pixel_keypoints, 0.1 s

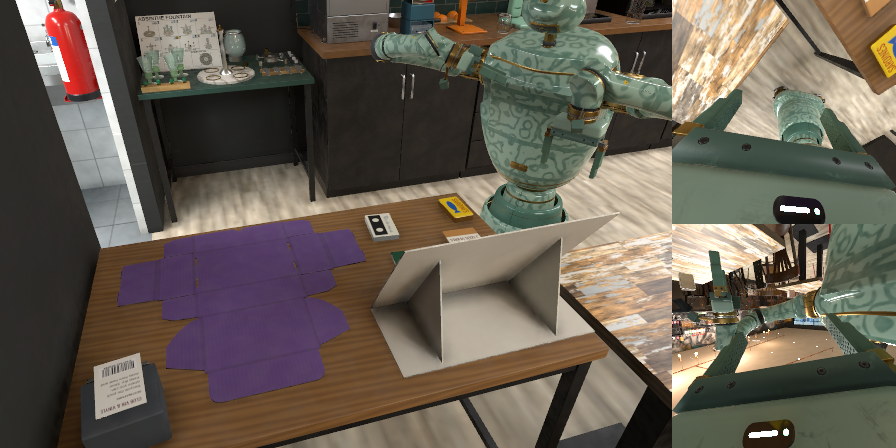R 452 -401 1321, 89 45 -9, 28 -37 88, 110. L 579 -146 1207, 1 83 55, -72 -37 58, 110. Base. Camera 739, -1 -83 -55

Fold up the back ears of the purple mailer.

R617249482655276465669249444 L742343500
